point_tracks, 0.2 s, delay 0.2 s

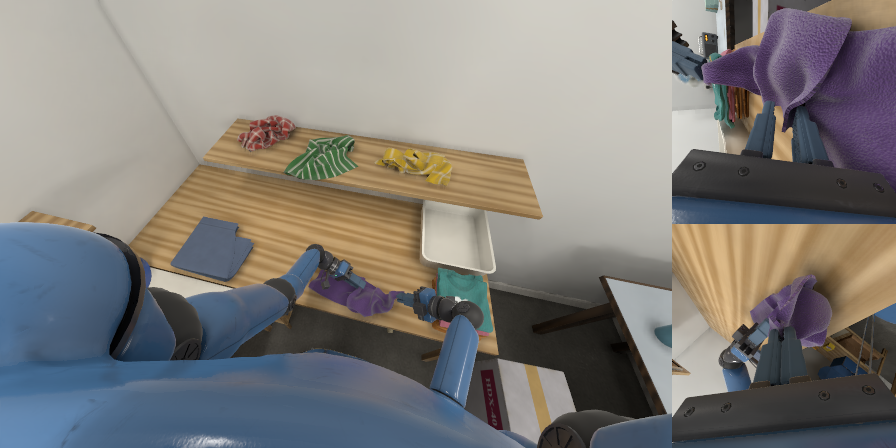R 233 262 809, -58 5 81, 22 97 10, 4. L 97 244 915, 80 58 15, -41 35 84, 23. Base. Camera 1716, 0 -57 -82
0: (432.0, 304.9, 0.711)
1: (400.1, 293.5, 0.808)
2: (401.4, 300.0, 0.810)
10: (335.2, 267.3, 0.897)
11: (356.5, 284.5, 0.933)
12: (361.8, 283.2, 0.897)
base: (0.000, 0.000, 0.000)

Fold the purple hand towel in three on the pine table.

0: (432.0, 304.9, 0.711)
1: (400.0, 293.4, 0.808)
2: (401.4, 300.0, 0.810)
10: (334.5, 267.5, 0.902)
11: (356.3, 284.4, 0.934)
12: (360.3, 283.4, 0.906)
